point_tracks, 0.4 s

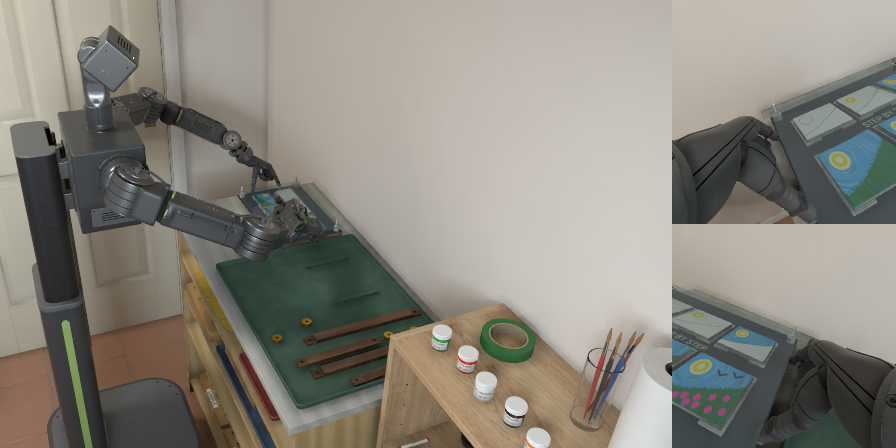R -91 40 2102, -23 56 79, 90 -19 40, 59, tips 11 -7 102, 13 91 103, 5 37 62, -8 34 55, -18 32 50. L -242 -129 2360, 14 98 16, -89 20 -41, 61, tips 13 11 103, 13 -89 104, 6 -37 62, -8 -34 56, -18 -33 50. Base. Camera 2000, 6 -85 -52
0: (313.7, 213.5, 2.007)
1: (293.9, 238.4, 2.086)
2: (317.2, 233.4, 2.118)
3: (0.011, -0.007, 0.102)
4: (0.013, 0.091, 0.103)
5: (0.005, 0.037, 0.062)
6: (-0.008, 0.034, 0.055)
7: (-0.018, 0.032, 0.050)
10: (259.5, 151.3, 2.341)
11: (254.1, 187.8, 2.344)
12: (275.9, 183.7, 2.377)
13: (0.013, 0.011, 0.103)
14: (0.013, -0.089, 0.104)
15: (0.006, -0.037, 0.062)
16: (-0.008, -0.034, 0.056)
17: (-0.018, -0.033, 0.050)
base: (0.000, 0.000, 0.000)

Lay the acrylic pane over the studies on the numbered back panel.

0: (315.4, 215.4, 1.998)
1: (295.4, 240.3, 2.077)
2: (318.5, 235.2, 2.109)
3: (0.013, -0.009, 0.104)
4: (0.019, 0.092, 0.103)
7: (-0.018, 0.033, 0.049)
10: (258.3, 149.8, 2.349)
11: (253.4, 186.1, 2.353)
12: (274.4, 182.2, 2.384)
13: (0.020, 0.010, 0.103)
14: (0.016, -0.089, 0.105)
16: (-0.008, -0.033, 0.055)
